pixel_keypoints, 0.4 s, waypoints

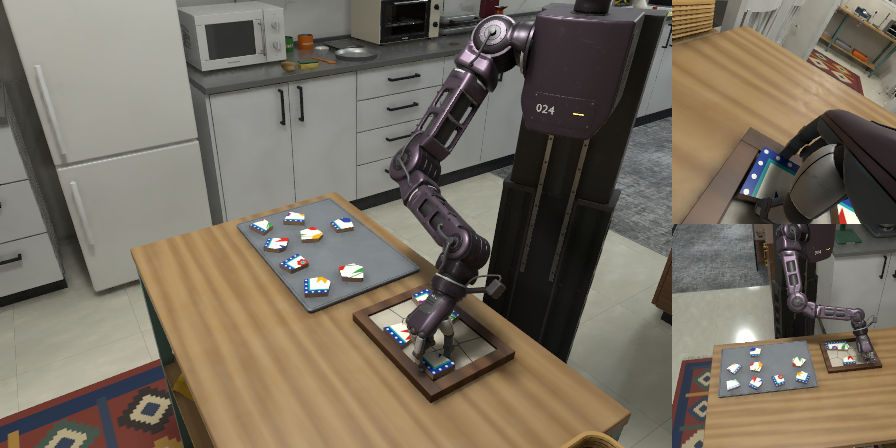R 170 237 881, 13 94 30, -88 25 -40, 27, tips 12 11 105, 13 64 105, 5 38 52, -9 35 47, -18 35 43. Base. Camera 683, -2 -87 -50

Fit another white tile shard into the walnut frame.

R590610500604699496589708502t501510499i500492499m500500500r500500500l500500500 B500500500
